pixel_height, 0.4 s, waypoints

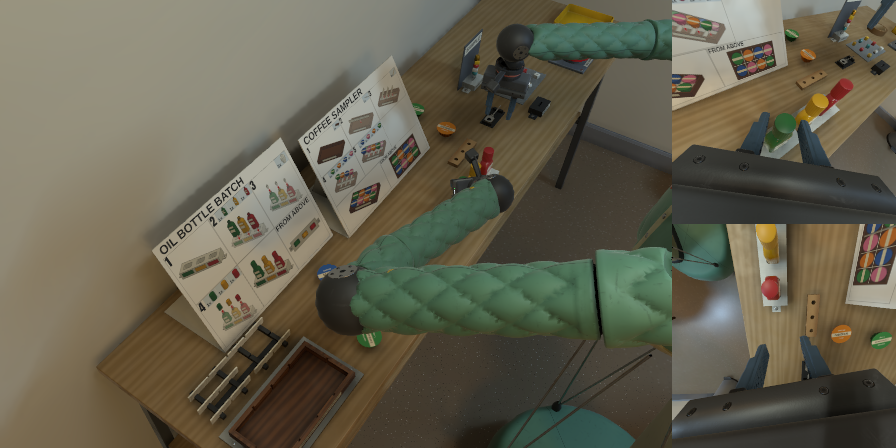R 420 1071 1320, 0 100 0, -92 0 40, 44. L 313 1141 1129, -13 61 78, 99 0 16, 40. Base. Camera 1270, -1 75 66, 100 1 0

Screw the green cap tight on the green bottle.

R498111199 L463181128492448497500 B500499500
